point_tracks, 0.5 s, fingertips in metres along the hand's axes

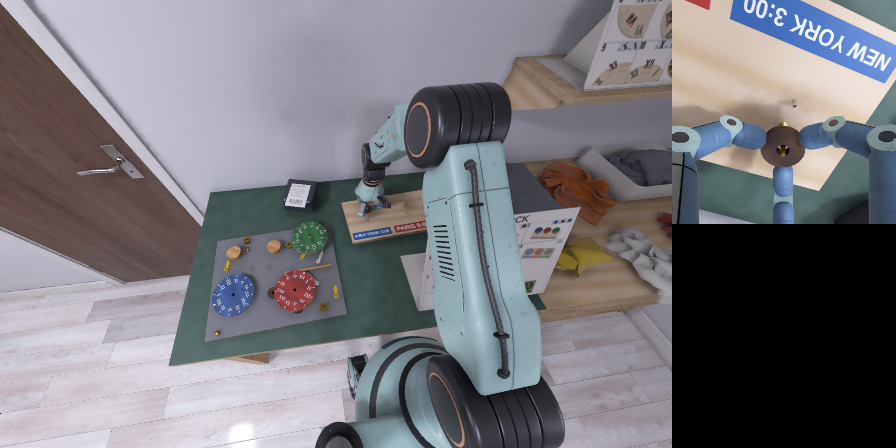R 115 -55 852, 0 57 82, -100 3 -3, 31, tips 0 -25 132, 21 10 132, -20 11 132. Base. Head -7 56. Camera 733, 0 -56 -83
0: (369.3, 186.3, 0.753)
1: (371.9, 208.2, 0.853)
2: (358.4, 208.6, 0.852)
3 thumb: (0.000, -0.025, 0.132)
4 index: (0.021, 0.010, 0.132)
5 middle: (-0.020, 0.011, 0.132)
base: (0.000, 0.000, 0.000)
head: (-0.128, 0.973)

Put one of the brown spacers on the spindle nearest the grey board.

0: (369.1, 187.8, 0.758)
1: (371.3, 209.3, 0.858)
2: (358.8, 209.6, 0.857)
3 thumb: (0.000, -0.023, 0.131)
4 index: (0.020, 0.009, 0.132)
5 middle: (-0.019, 0.009, 0.131)
